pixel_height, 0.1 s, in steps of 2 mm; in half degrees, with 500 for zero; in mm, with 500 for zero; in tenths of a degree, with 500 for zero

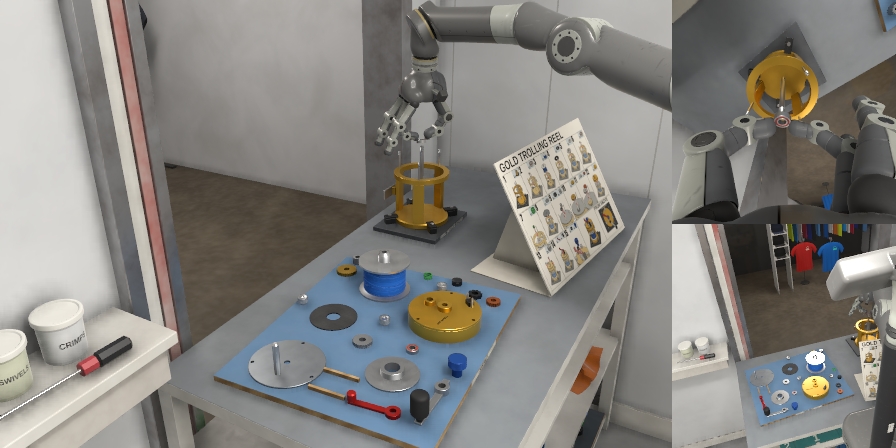R 190 487 1569, -3 100 9, -95 0 -32, 14, tips 0 -22 158, 30 97 176, 0 16 160, -30 97 176. Base. Camera 1522, -2 41 91, 100 4 0

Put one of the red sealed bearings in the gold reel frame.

R420141512500500500486t500504498i500500500m500494497r500500500 B500500500
